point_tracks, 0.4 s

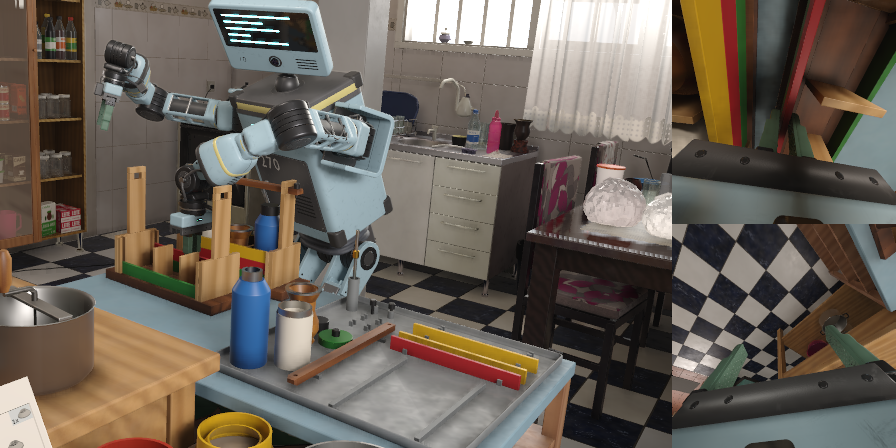R -686 -295 2132, -29 95 13, 38 24 -89, 110. L -369 88 1852, -7 97 23, -58 15 -80, 14. Base. Camera 1397, 7 -97 -23
0: (111.8, 83.0, 2.116)
1: (99.7, 120.2, 2.190)
2: (103.8, 125.4, 2.074)
10: (191.9, 211.7, 1.824)
11: (185.6, 258.7, 1.838)
12: (195.4, 256.3, 1.865)
base: (0.000, 0.000, 0.000)

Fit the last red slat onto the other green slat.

0: (111.8, 83.0, 2.116)
1: (99.7, 120.3, 2.190)
2: (103.7, 125.4, 2.074)
10: (192.0, 208.9, 1.822)
11: (184.2, 256.3, 1.832)
12: (196.9, 253.2, 1.868)
